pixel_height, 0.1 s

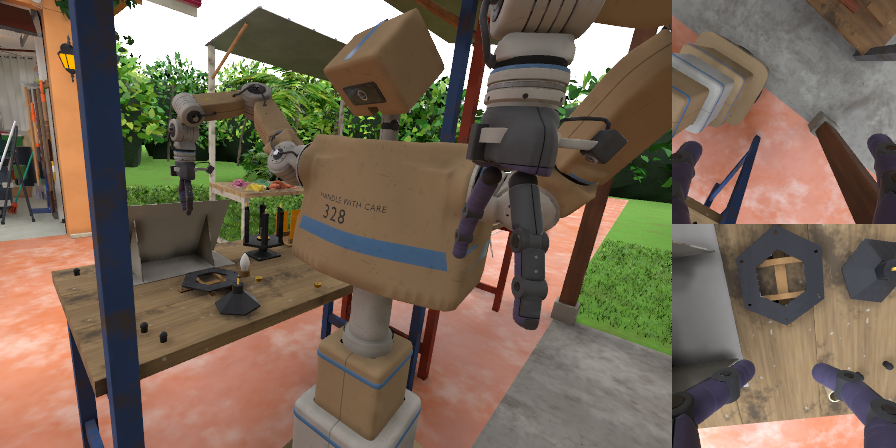R -455 235 991, 0 100 1, 59 1 -80, 45, tips 0 -31 146, 0 30 147. L 154 105 288, 0 100 0, -5 0 -100, 126, tips 0 75 146, 0 -74 147. Base. Camera 515, 2 24 97, 100 -9 0

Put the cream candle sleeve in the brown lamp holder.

R185207280500500500501t500500501i500500500 L486270409t500500500 B531525551
